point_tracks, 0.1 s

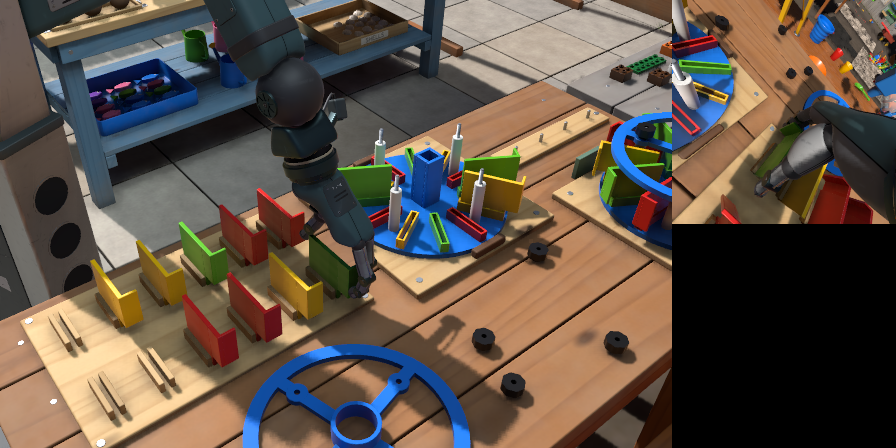R -3 44 930, -19 60 78, 68 65 -34, 89, tips 15 -5 125, 21 100 125, 4 99 126. Base. Camera 680, 0 -77 -64
0: (351.8, 199.2, 0.836)
1: (304.8, 229.2, 0.948)
2: (361.4, 285.4, 0.911)
3: (0.015, -0.005, 0.125)
4: (0.021, 0.100, 0.125)
5: (0.004, 0.099, 0.126)
base: (0.000, 0.000, 0.000)

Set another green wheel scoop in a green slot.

0: (352.3, 187.7, 0.825)
1: (308.4, 223.2, 0.935)
2: (357.7, 271.8, 0.903)
3: (0.015, 0.014, 0.128)
4: (0.021, 0.084, 0.127)
5: (0.004, 0.094, 0.126)
